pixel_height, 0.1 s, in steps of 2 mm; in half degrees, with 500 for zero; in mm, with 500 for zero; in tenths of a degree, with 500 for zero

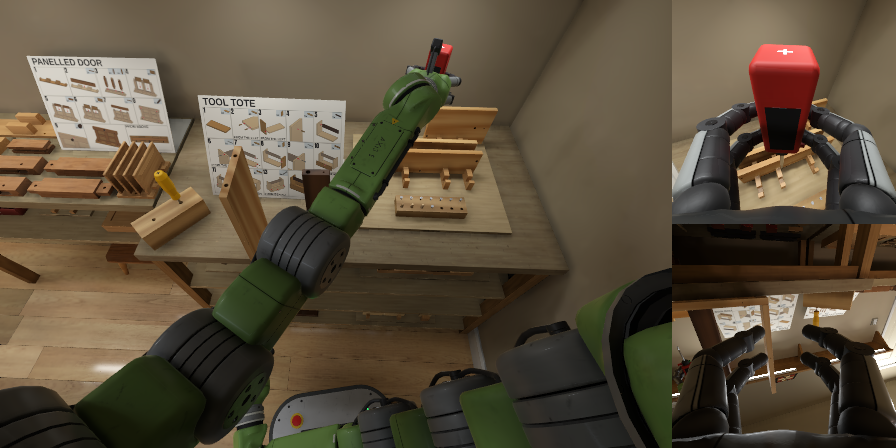R -216 747 180, -23 0 97, -97 0 -23, 41, tips 19 -28 146, 18 28 146, -18 28 147, -18 -28 147. L 223 405 662, 39 36 85, 91 0 -41, 35, tips 18 24 146, 18 -26 146, -18 -27 146, -18 24 146. Base. Camera 1564, 0 83 55, 100 0 0

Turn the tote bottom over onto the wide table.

R243335408500500500501t500500500i500500500m500500500r500500500 L425108553501498500485t501462480i500552467m501551468r500451469 B500500500
